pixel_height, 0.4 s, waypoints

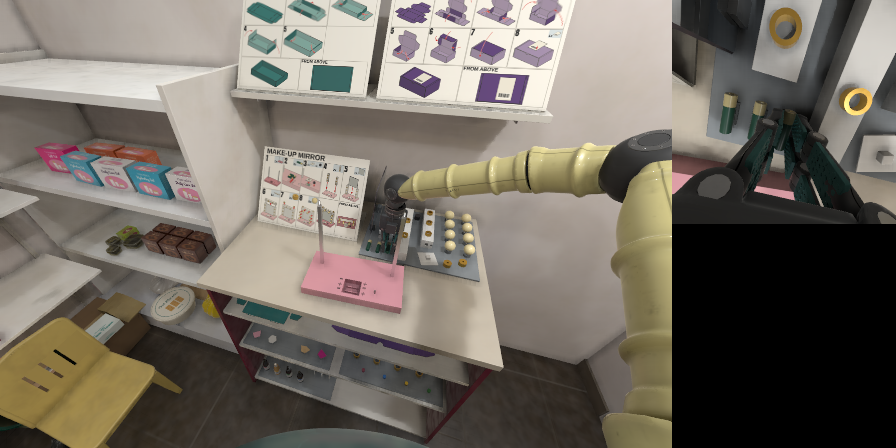R 186 639 668, 0 100 0, 95 0 -32, 14. Base. Camera 675, 0 63 78, 100 0 0

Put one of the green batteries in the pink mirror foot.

R386240086501477499495 B500500500
